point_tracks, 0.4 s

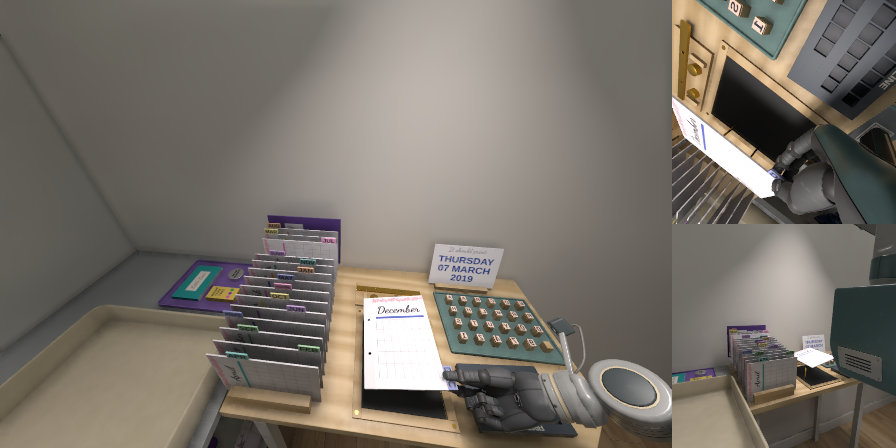R 208 282 411, -97 -8 22, 8 76 64, 0, tips 15 40 124, 23 54 125, 6 52 124, -10 43 56, -22 42 50. Base. Camera 582, 0 -84 -55
0: (523.9, 392.4, 0.385)
1: (449.7, 374.8, 0.404)
2: (447.0, 378.3, 0.417)
3: (0.015, 0.040, 0.124)
4: (0.023, 0.054, 0.125)
5: (0.006, 0.052, 0.124)
6: (-0.010, 0.043, 0.056)
7: (-0.022, 0.042, 0.050)
base: (0.000, 0.000, 0.000)

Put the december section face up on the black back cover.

0: (514.1, 401.9, 0.408)
1: (445.4, 383.6, 0.424)
2: (442.5, 386.7, 0.437)
3: (0.017, 0.060, 0.115)
4: (0.022, 0.044, 0.121)
5: (0.006, 0.047, 0.122)
6: (-0.010, 0.042, 0.056)
7: (-0.021, 0.041, 0.051)
